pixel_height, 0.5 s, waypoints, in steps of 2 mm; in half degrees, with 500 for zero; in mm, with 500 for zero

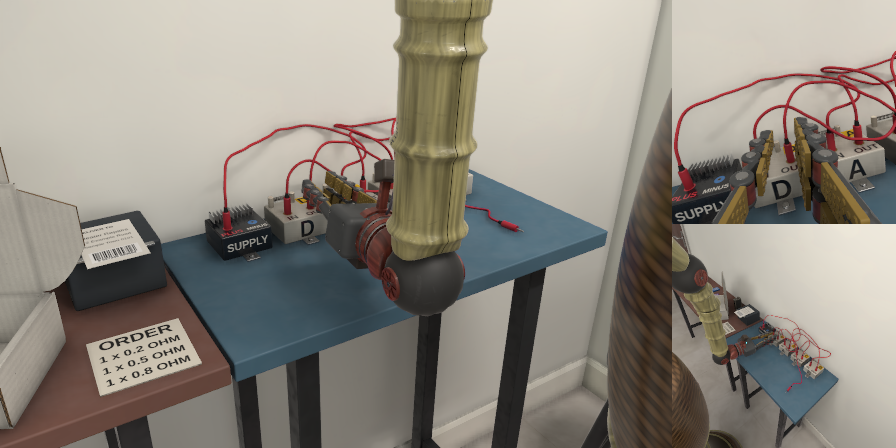R -23 334 796, -40 3 92, 90 17 39, 23. Camera 1179, 0 44 90, 100 1 0

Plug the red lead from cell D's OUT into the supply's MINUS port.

R346165442454526572500
